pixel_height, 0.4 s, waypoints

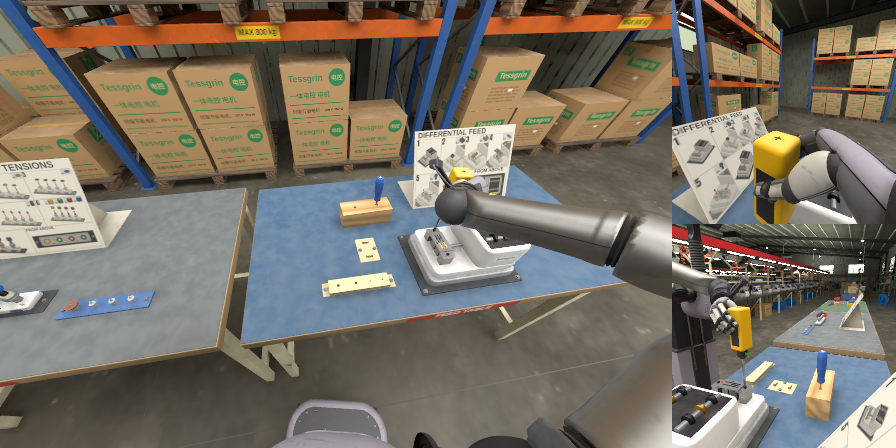R 314 363 466, 2 62 79, 96 -22 15, 36, tips 18 14 107, 18 65 107, 2 60 107, -12 56 104. Base. Camera 654, 0 74 67, 100 0 0

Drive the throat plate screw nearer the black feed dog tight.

R455188283500500500485t498534491i500490499m501486495r501490496 B500500500
